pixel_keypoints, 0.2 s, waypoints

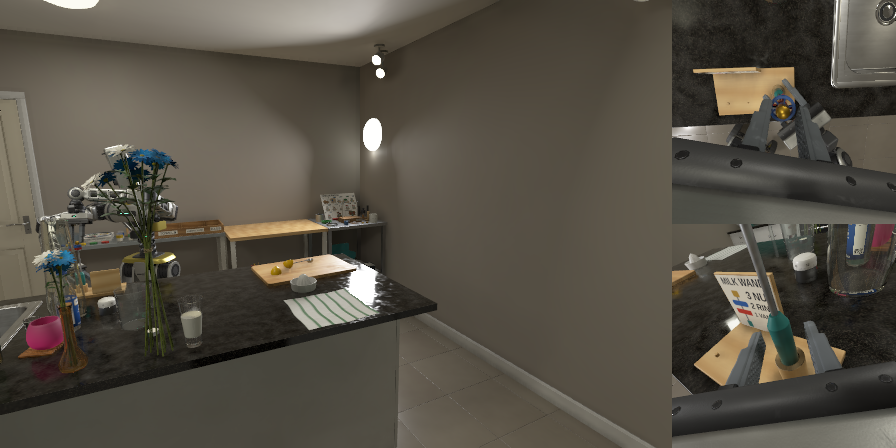R -1155 255 1636, 86 31 -41, -47 17 -86, 45. L -1163 73 1606, 6 99 -9, -98 4 -17, 27. Base. Camera 608, -1 -98 -18

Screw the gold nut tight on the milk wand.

R234567500 L240483488236524499247523499 B500500500
